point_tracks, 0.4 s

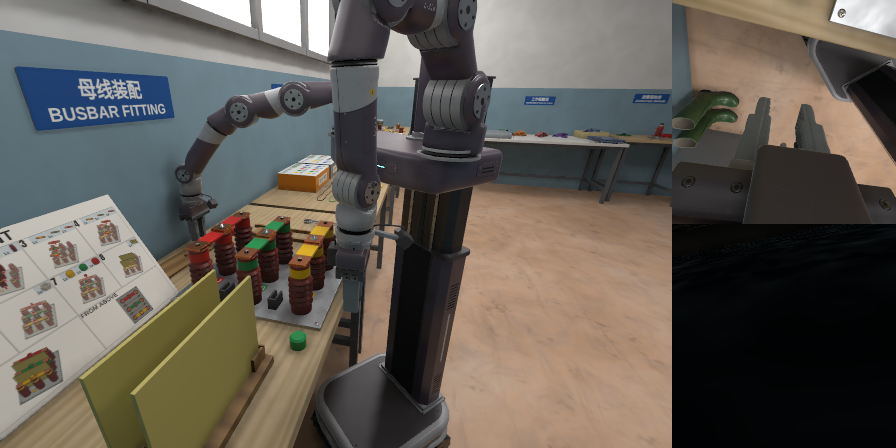R -480 41 1091, -1 92 38, 24 -37 90, 24. L 32 146 603, -1 92 38, 21 -37 90, 27. Base. Camera 1351, 1 -92 -39
0: (192.3, 202.2, 1.045)
1: (193.8, 237.3, 1.071)
2: (201.8, 232.3, 1.111)
10: (353.5, 242.8, 0.556)
11: (353.5, 291.7, 0.624)
12: (349.4, 306.1, 0.581)
base: (0.000, 0.000, 0.000)

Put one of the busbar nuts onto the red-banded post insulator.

0: (192.8, 205.8, 1.050)
1: (194.2, 240.7, 1.076)
2: (202.1, 235.5, 1.116)
10: (353.7, 242.8, 0.556)
11: (353.6, 291.7, 0.624)
12: (349.5, 306.0, 0.582)
